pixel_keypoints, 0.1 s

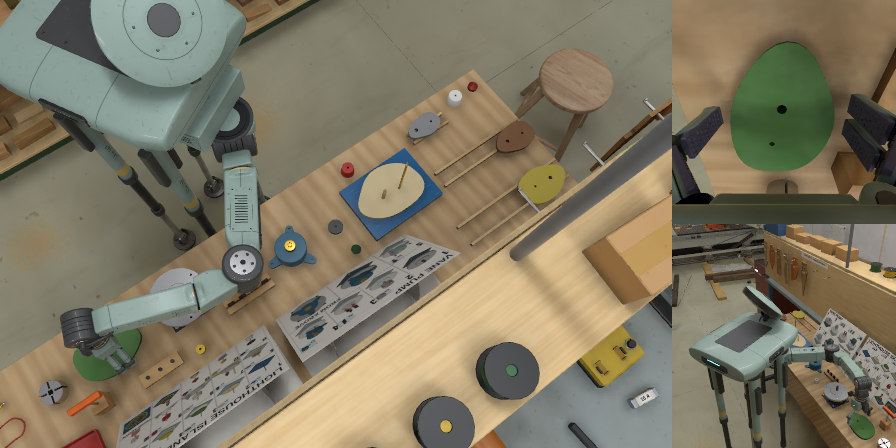R -558 308 1353, -7 36 93, 64 73 -24, 120. Base. Camera 1412, 1 -32 -95

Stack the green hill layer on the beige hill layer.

R267669512 B500500500
